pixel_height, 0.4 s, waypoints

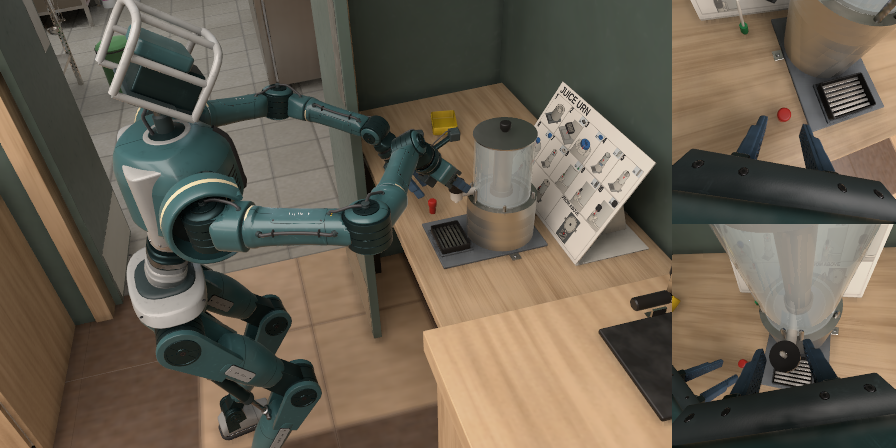R 192 889 1220, 56 76 34, 51 0 -86, 52. L 118 998 1359, 53 83 -17, -31 1 -95, 45. Base. Camera 1080, -7 63 78, 99 12 0

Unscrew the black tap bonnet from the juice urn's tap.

R456181191500561500500 L420187081 B500500500
